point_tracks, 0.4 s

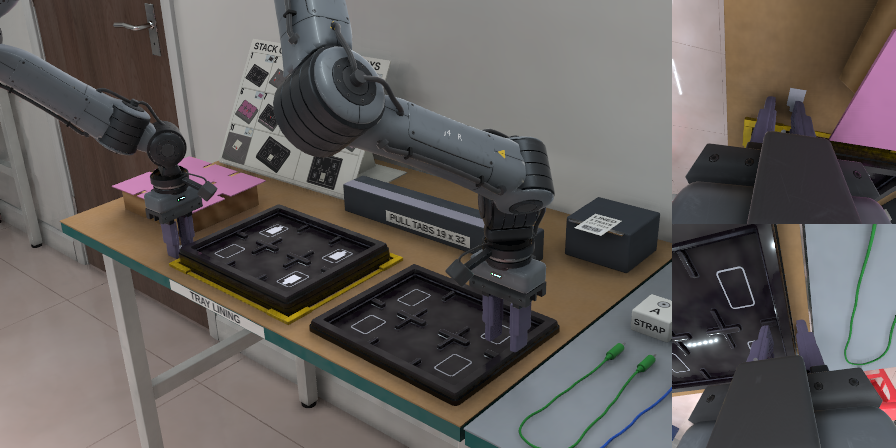R 242 158 1236, 6 90 42, 69 27 -67, 32. L -293 45 1644, 6 90 43, 67 -36 65, 23. Base. Camera 732, -7 -90 -42
0: (506.8, 259.3, 1.185)
1: (490.0, 327.8, 1.254)
2: (520.4, 340.7, 1.218)
10: (170.6, 188.2, 1.593)
11: (188.6, 242.4, 1.658)
12: (170.7, 250.9, 1.630)
base: (0.000, 0.000, 0.000)

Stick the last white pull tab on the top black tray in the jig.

0: (506.7, 259.2, 1.185)
1: (489.9, 327.7, 1.253)
2: (520.4, 340.7, 1.218)
10: (171.0, 187.3, 1.593)
11: (188.6, 241.8, 1.657)
12: (171.0, 250.1, 1.629)
